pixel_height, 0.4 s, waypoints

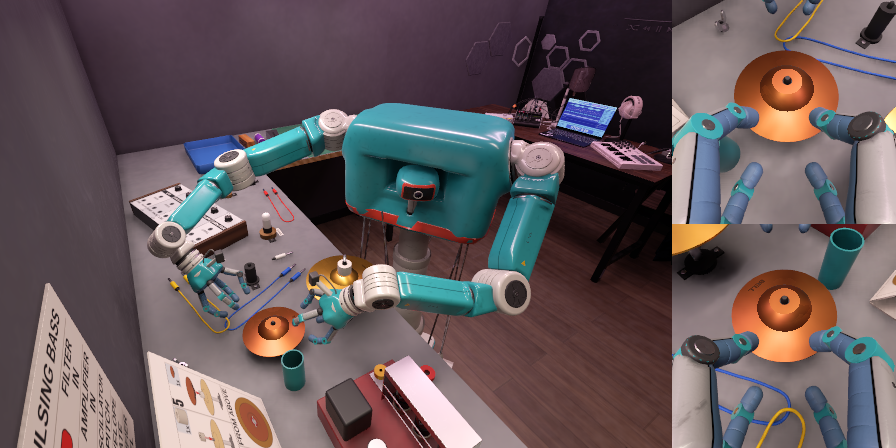R -247 620 603, 67 71 -22, -69 50 -53, 59, tips 0 -36 123, 36 0 123, 0 36 123, -36 0 123. L -63 619 542, -70 69 21, -28 -53 80, 59, tips 0 36 123, 36 0 123, 0 -36 123, -36 0 123. Base. Camera 725, 0 55 84, 100 0 0

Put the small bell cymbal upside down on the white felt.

R250322044500500500501t500500500i500500500m500500500r500500500 L296334042499499500500t500500500i499500500m500500500 B500500500
